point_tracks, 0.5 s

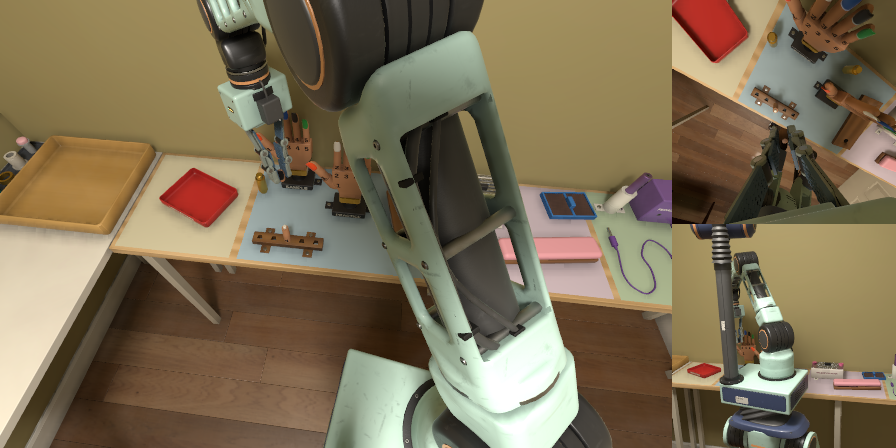R -114 -108 649, 11 65 75, 76 -54 36, 15. Base. Camera 729, 0 -55 -84
0: (260.9, 114.2, 0.558)
1: (270.3, 172.8, 0.642)
2: (284.9, 164.3, 0.655)
base: (0.000, 0.000, 0.000)

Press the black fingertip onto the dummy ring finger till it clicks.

0: (268.1, 159.7, 0.652)
1: (277.0, 204.4, 0.738)
2: (284.8, 200.5, 0.744)
